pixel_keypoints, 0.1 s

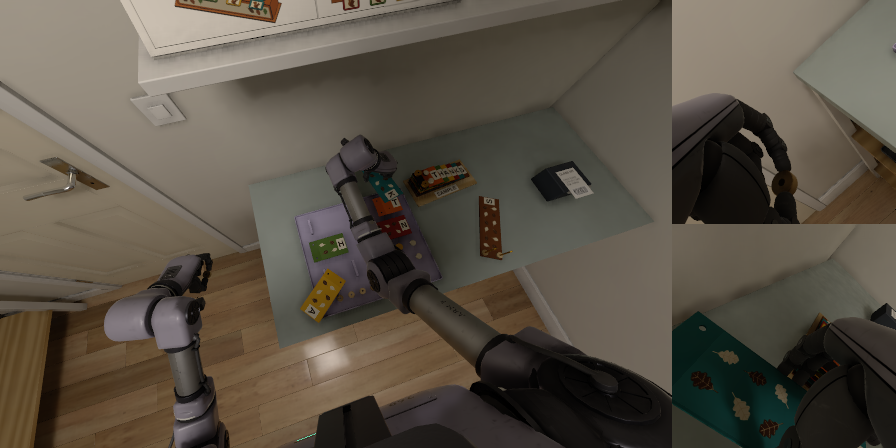R 143 -176 785, 1 35 94, 86 -47 17, 70, tips 15 4 125, 24 90 125, 5 90 125, -12 43 55, -28 40 51. L -360 142 629, 0 36 93, 15 92 -36, 7, tips 14 -30 108, 22 -61 110, 5 -43 68, -12 -41 60, -27 -39 54. Base. Head -17 69. Camera 784, 0 -36 -93

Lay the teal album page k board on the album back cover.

R549391499534432500551417498t500512500i500493500m500494500r500499501l500500500 L344562500372579503372568498t501497499i500502499m500500500r500500500l500500500 B500500500 E501500
